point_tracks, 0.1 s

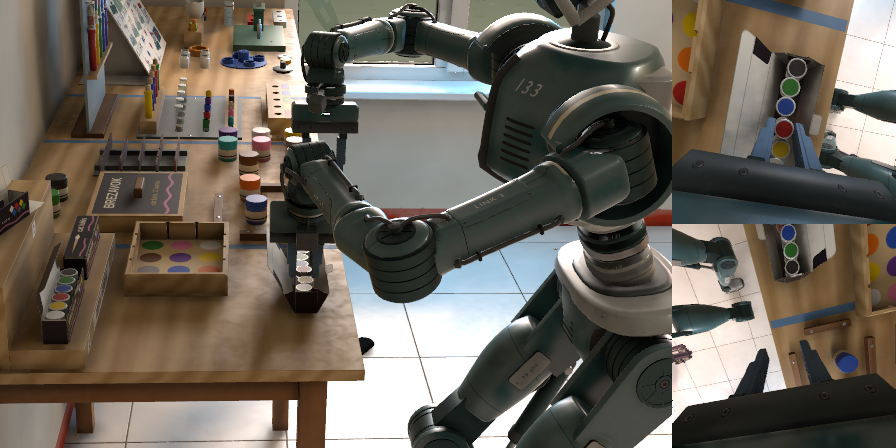R -22 -87 1840, -3 96 26, -100 -1 -9, 44. L -50 69 1683, -6 75 66, 100 2 7, 25. Base. Camera 780, 4 -92 -40
0: (324.0, 102.5, 1.809)
1: (340.8, 172.2, 1.843)
2: (303.7, 171.8, 1.837)
10: (306.4, 209.2, 1.604)
11: (317.3, 267.2, 1.685)
12: (288.7, 266.8, 1.681)
base: (0.000, 0.000, 0.000)

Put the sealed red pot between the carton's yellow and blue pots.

10: (306.4, 210.8, 1.605)
11: (322.0, 268.8, 1.686)
12: (283.9, 268.3, 1.682)
